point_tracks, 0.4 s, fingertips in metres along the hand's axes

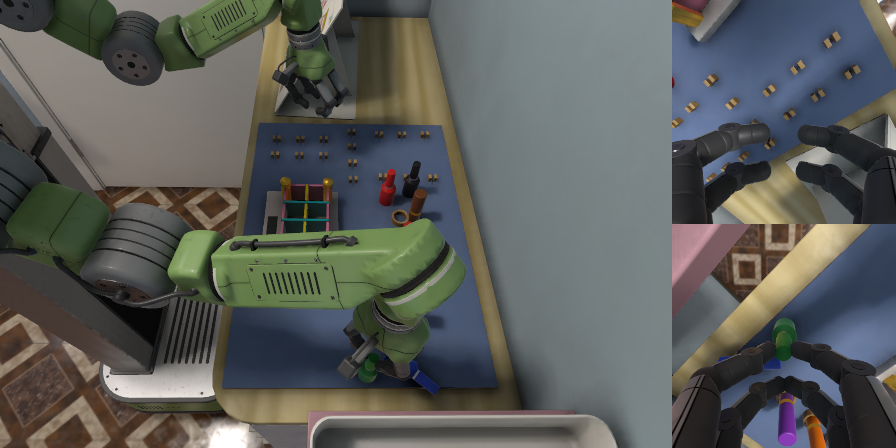R 65 181 587, -3 56 83, -75 -56 35, 10, tips 18 -13 146, 18 13 146, -18 5 145, -18 -5 145. L -36 -246 849, 12 55 83, -76 -48 43, 21, tips 18 18 130, 18 -19 131, -18 -19 131, -18 19 131. Base. Camera 1570, 2 -55 -83
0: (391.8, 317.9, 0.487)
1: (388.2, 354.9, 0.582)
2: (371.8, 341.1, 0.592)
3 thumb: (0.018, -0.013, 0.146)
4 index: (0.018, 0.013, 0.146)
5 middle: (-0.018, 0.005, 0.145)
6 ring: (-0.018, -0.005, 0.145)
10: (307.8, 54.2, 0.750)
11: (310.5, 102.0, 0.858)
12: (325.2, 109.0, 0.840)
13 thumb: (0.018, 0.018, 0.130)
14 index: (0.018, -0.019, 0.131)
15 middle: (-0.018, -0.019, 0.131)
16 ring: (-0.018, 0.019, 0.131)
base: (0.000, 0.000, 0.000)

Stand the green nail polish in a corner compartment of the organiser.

0: (394.4, 284.3, 0.446)
1: (387.2, 327.6, 0.542)
2: (375.4, 318.0, 0.549)
3 thumb: (0.018, -0.003, 0.141)
4 index: (0.018, -0.003, 0.139)
5 middle: (-0.018, -0.008, 0.138)
6 ring: (-0.018, 0.008, 0.138)
10: (307.8, 54.3, 0.750)
11: (310.5, 102.0, 0.858)
12: (325.2, 109.0, 0.840)
14 index: (0.018, -0.020, 0.131)
15 middle: (-0.018, -0.018, 0.131)
